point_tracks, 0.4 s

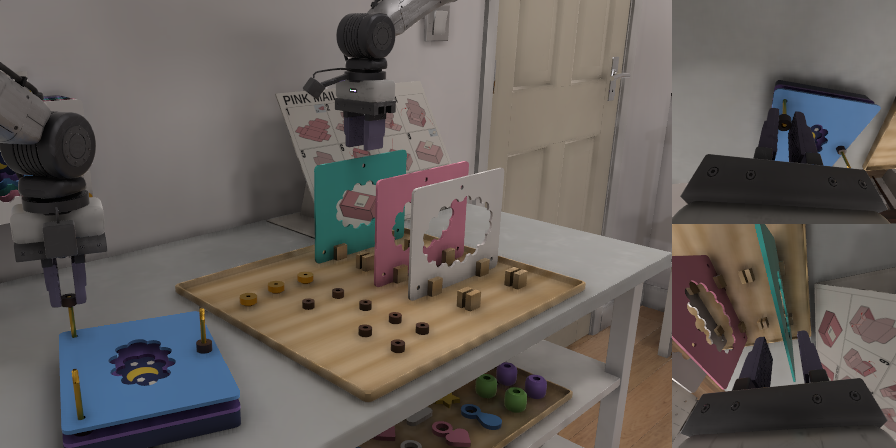R 48 -143 1137, 0 96 29, -67 -22 71, 34. L -314 78 776, 0 96 30, 93 -11 36, 16. Base. Camera 400, 0 -96 -29
0: (364.3, 68.0, 1.102)
1: (374.4, 141.8, 1.118)
2: (352.3, 137.7, 1.156)
10: (54.0, 190.1, 0.741)
11: (82.9, 287.3, 0.783)
12: (50.1, 291.8, 0.770)
base: (0.000, 0.000, 0.000)

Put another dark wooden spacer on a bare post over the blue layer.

0: (364.4, 67.9, 1.102)
1: (374.5, 141.6, 1.118)
2: (352.4, 137.6, 1.156)
10: (58.4, 224.0, 0.753)
11: (93.5, 317.0, 0.797)
12: (47.7, 324.0, 0.779)
